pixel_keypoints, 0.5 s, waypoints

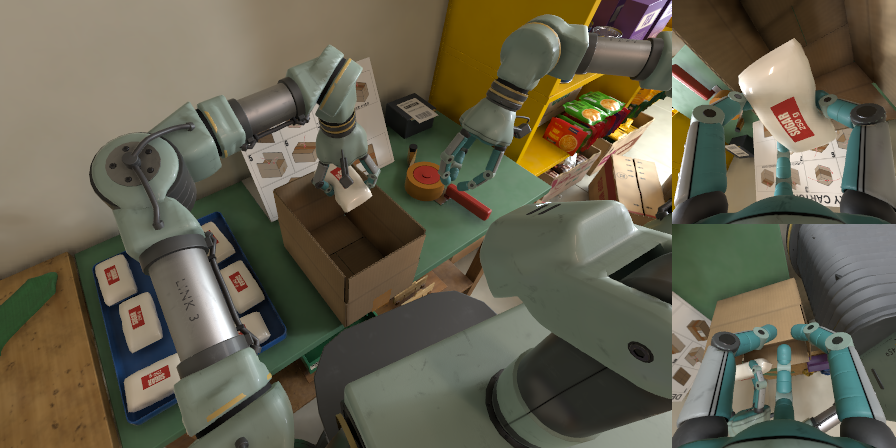R 225 -86 675, -33 76 56, -14 55 -83, 20, tips 0 -18 146, 16 9 147, -15 9 147. L 23 -91 715, 13 47 87, -81 56 -19, 66, tips 0 43 147, 33 -20 147, -35 -21 147. Base. Camera 733, -2 -63 -78

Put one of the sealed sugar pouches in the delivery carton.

R653344501615424501618438501t500500500i500500500m500500500 L504446660498502641522477635t500495499i497502499m503503499 B500500500
